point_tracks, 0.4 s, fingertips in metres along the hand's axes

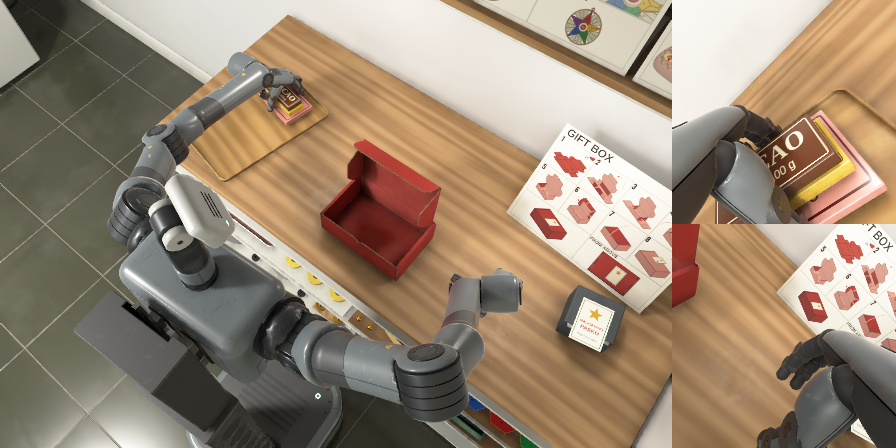R 351 176 1324, -7 60 80, 58 -63 52, 55, tips 17 11 124, 27 82 125, 6 83 124, -16 82 121. L -157 -387 1800, 3 48 88, -78 56 -28, 96, tips 16 10 123, 29 -103 124, 6 -102 125, -18 -103 121. Base. Camera 2245, -3 -48 -88
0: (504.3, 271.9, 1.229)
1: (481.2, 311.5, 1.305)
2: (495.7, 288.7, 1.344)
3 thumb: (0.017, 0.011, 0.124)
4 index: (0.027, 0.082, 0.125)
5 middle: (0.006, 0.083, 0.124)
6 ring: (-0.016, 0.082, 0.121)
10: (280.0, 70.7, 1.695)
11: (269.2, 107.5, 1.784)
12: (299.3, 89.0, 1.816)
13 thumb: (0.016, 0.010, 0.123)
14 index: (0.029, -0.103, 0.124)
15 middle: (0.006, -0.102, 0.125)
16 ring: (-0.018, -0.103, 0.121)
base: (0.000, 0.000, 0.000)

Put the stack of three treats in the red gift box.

0: (504.4, 272.5, 1.228)
1: (481.3, 311.9, 1.304)
2: (495.7, 289.2, 1.343)
10: (279.6, 68.8, 1.687)
11: (270.7, 104.5, 1.779)
12: (297.0, 88.3, 1.807)
13 thumb: (0.018, -0.028, 0.126)
14 index: (0.028, -0.085, 0.128)
15 middle: (0.006, -0.087, 0.124)
16 ring: (-0.018, -0.097, 0.122)
